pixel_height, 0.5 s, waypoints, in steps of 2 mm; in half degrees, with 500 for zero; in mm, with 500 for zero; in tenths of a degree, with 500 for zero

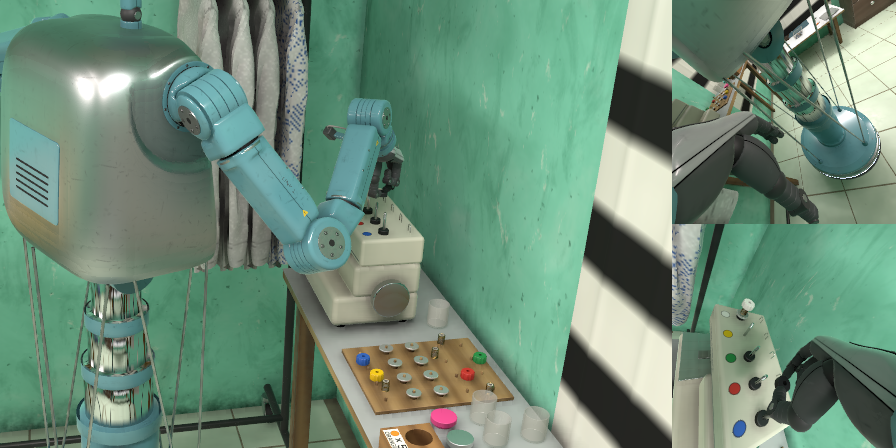R 141 725 1837, 0 100 0, 55 0 84, 7, tips 18 31 106, 18 62 108, 6 45 63. L -458 924 1982, -7 100 6, -62 -9 78, 96, tips 15 12 123, 21 -106 124, 4 -106 125. Base. Camera 1752, 3 40 92, 100 -6 0

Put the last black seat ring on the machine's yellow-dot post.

R362179507501512499493t500506497i501493496m500500500 L103238414 B500500500
